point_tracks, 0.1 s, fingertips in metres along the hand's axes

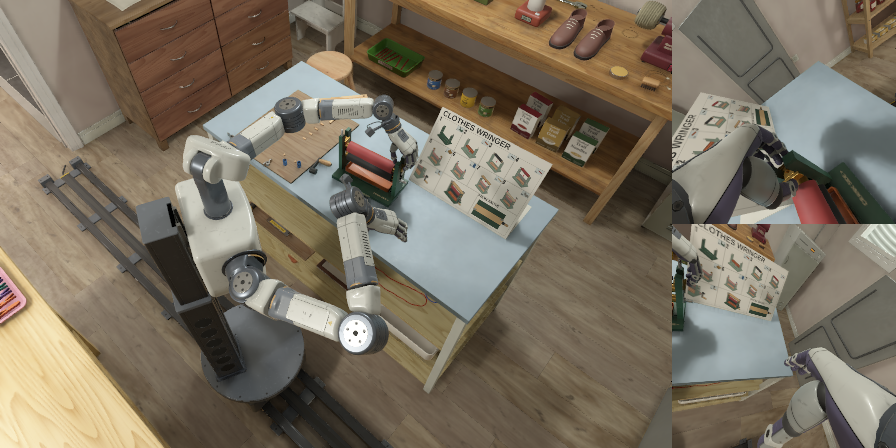R 130 31 1383, 1 58 81, 98 -17 12, 96, tips 15 -12 123, 21 106 124, 4 106 125, -13 107 122, -28 104 102. L 233 -216 1726, 1 59 81, -78 -50 37, 29, tips 15 -25 124, 21 -70 125, 4 -69 126, -13 -64 121, -28 -65 109. Base. Camera 2293, 0 -58 -81
0: (383.1, 208.8, 1.285)
1: (360.4, 237.4, 1.376)
2: (399.3, 230.4, 1.389)
3 thumb: (0.015, -0.012, 0.123)
4 index: (0.021, 0.106, 0.124)
5 middle: (0.004, 0.106, 0.125)
6 ring: (-0.013, 0.107, 0.122)
7 little: (-0.028, 0.104, 0.102)
10: (403.2, 138.7, 1.629)
11: (393.9, 160.0, 1.735)
12: (405.4, 166.2, 1.717)
13 thumb: (0.015, -0.025, 0.124)
14 index: (0.021, -0.070, 0.125)
15 middle: (0.004, -0.069, 0.126)
16 ring: (-0.013, -0.064, 0.121)
17 little: (-0.028, -0.065, 0.109)
base: (0.000, 0.000, 0.000)

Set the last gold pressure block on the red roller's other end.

0: (383.1, 208.8, 1.285)
1: (360.3, 237.4, 1.376)
2: (399.2, 230.4, 1.389)
10: (404.2, 132.6, 1.606)
11: (393.4, 153.9, 1.714)
12: (407.6, 161.5, 1.692)
13 thumb: (0.015, -0.019, 0.124)
14 index: (0.021, -0.074, 0.125)
15 middle: (0.004, -0.075, 0.126)
16 ring: (-0.013, -0.074, 0.121)
17 little: (-0.028, -0.076, 0.109)
